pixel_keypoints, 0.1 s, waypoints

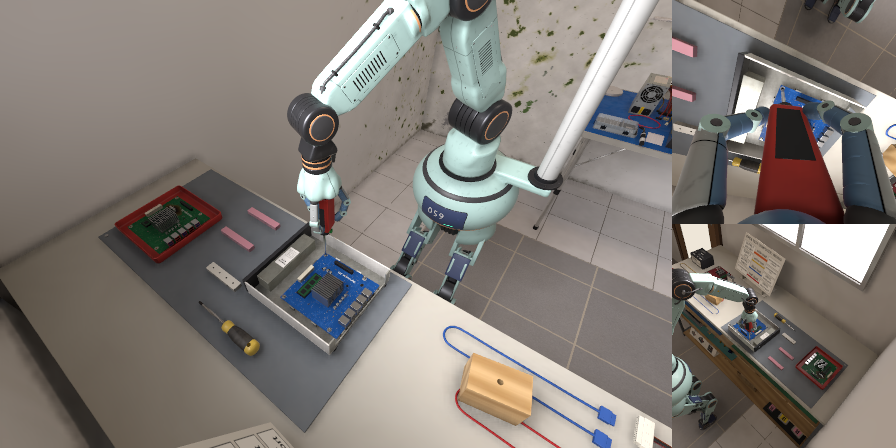R -30 -11 774, 5 70 71, 70 48 -52, 42, tips 0 -25 145, 29 16 146, -22 17 146. Base. Camera 703, -3 -69 -72

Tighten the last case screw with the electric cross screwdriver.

R482428497478484491494496504t502515494i464491484m522485488 B500500500
